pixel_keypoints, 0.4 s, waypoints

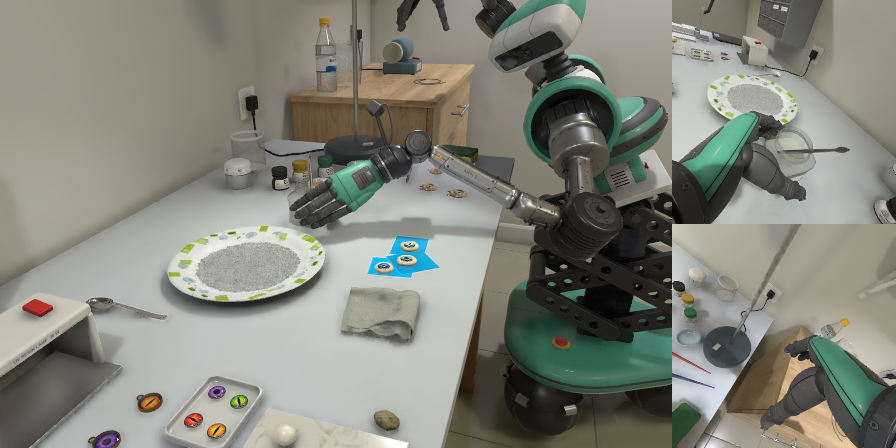R 224 -509 1316, 3 91 42, -93 -13 35, 96, tips 15 -12 123, 21 106 124, 4 106 125, -13 107 122, -28 104 102. L -44 -47 991, -68 36 64, 53 -37 77, 92, tips 15 7 124, 21 -100 125, 4 -100 125, -12 -101 122, -28 -101 104. Camera 414, -3 -91 -42

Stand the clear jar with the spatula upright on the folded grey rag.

R587135500 L519423501490450499460476503t500500500i500501500m500500500r500500500l500500500
